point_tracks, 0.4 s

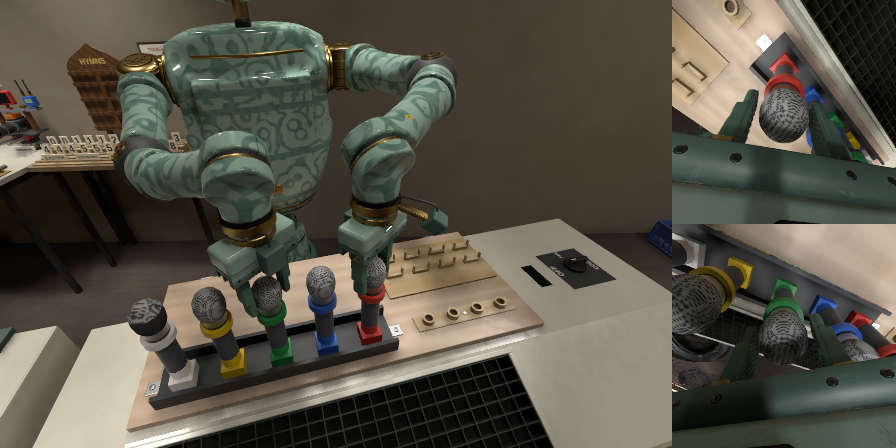R -106 110 466, 4 82 58, 65 -46 61, 54. L 59 85 495, 4 81 58, -65 46 -60, 54. Base. Camera 523, -4 -82 -58
0: (251.4, 232.2, 0.397)
1: (246.9, 308.9, 0.444)
2: (284.6, 280.3, 0.488)
10: (373.6, 213.7, 0.425)
11: (357.3, 287.5, 0.473)
12: (383.5, 262.2, 0.517)
base: (0.000, 0.000, 0.000)

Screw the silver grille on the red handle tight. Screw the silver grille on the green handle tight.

0: (252.1, 232.5, 0.397)
1: (258.0, 300.8, 0.456)
2: (275.8, 288.1, 0.476)
10: (373.3, 213.3, 0.425)
11: (364.2, 279.7, 0.485)
12: (376.9, 268.4, 0.505)
